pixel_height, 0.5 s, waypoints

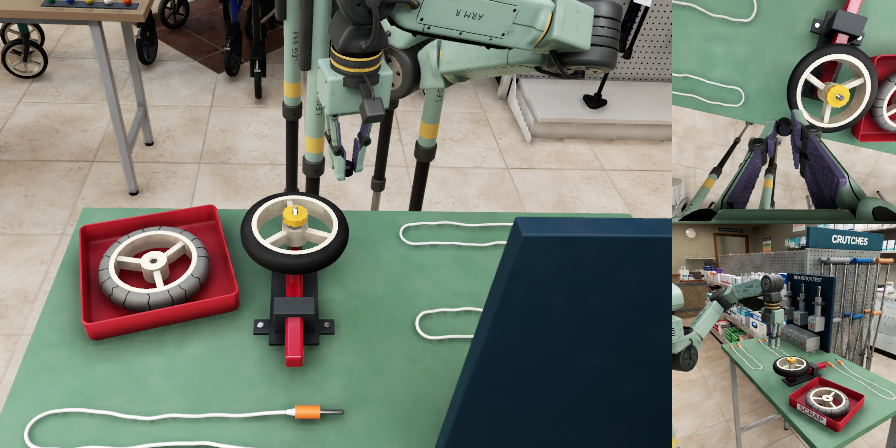R 44 503 676, 0 100 1, -96 1 -28, 17. Camera 670, 4 68 73, 100 -6 0

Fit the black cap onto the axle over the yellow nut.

R298183160499500500483
